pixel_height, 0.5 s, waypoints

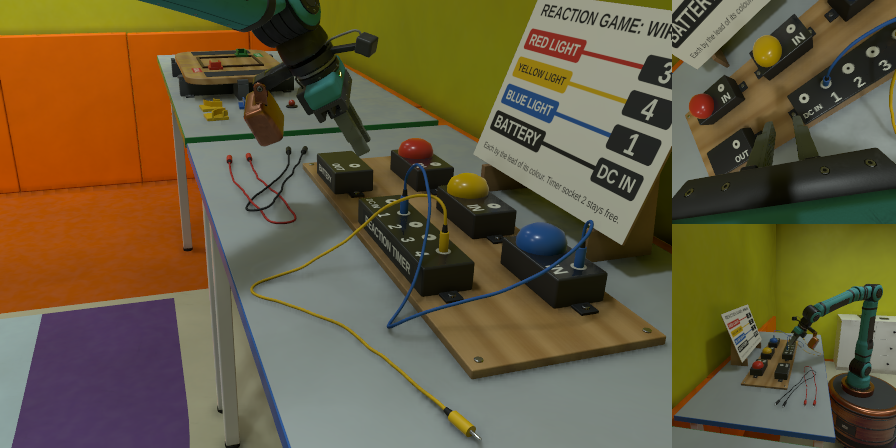R 39 282 991, 50 86 12, -7 18 -98, 25. Camera 418, 0 39 92, 100 -1 0

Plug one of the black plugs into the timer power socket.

R332111149552555554497
